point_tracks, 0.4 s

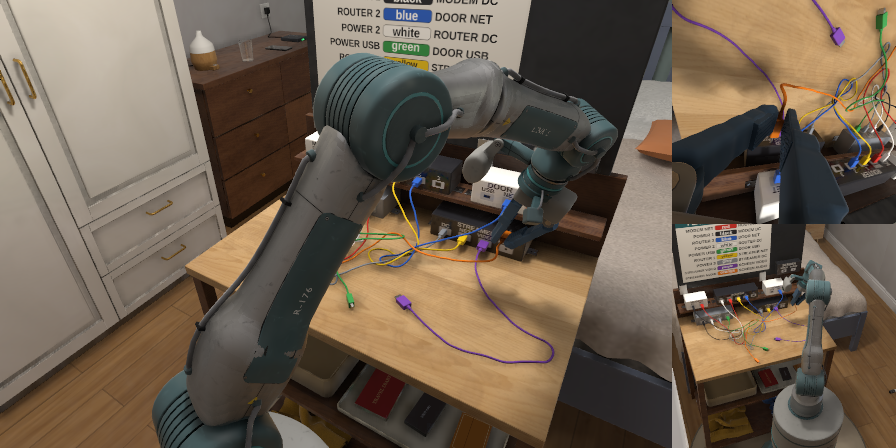R 312 23 837, -17 63 76, -76 -57 30, 10. Base. Camera 645, -5 -83 -56
0: (532.6, 191.8, 0.746)
1: (507.1, 239.7, 0.833)
2: (493.4, 230.7, 0.842)
base: (0.000, 0.000, 0.000)

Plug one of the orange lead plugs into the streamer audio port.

0: (531.4, 203.7, 0.834)
1: (505.0, 244.2, 0.922)
2: (494.0, 237.2, 0.928)
